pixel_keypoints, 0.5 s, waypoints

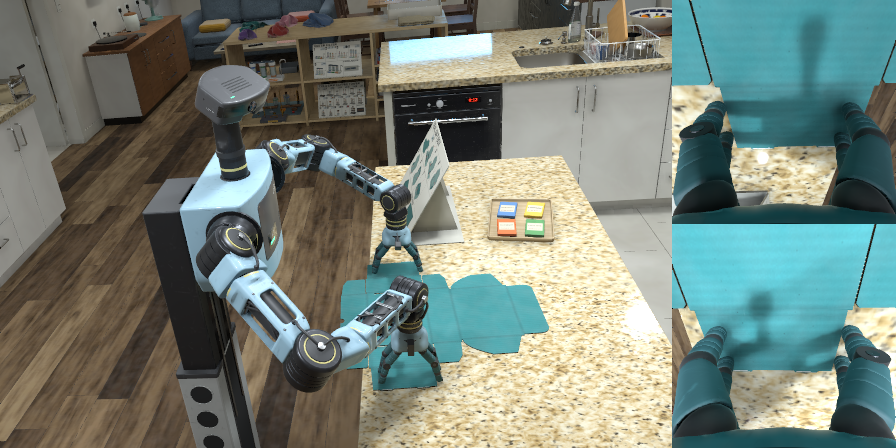R 172 345 1542, 7 88 47, 100 -5 -5, 112, tips 19 -66 131, 19 66 131, -19 66 131, -19 -66 131. L 181 123 1962, 6 88 47, -100 4 6, 112, tips 19 66 131, 19 -67 131, -19 -66 131, -19 66 131. Base. Camera 1969, -10 -88 -46

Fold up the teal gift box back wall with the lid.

R546660503519721505575722502t500500500i500499501m500501500r500500500 L547509502526562503570561501t500500500i500503501m500501500r500500500 B500500500
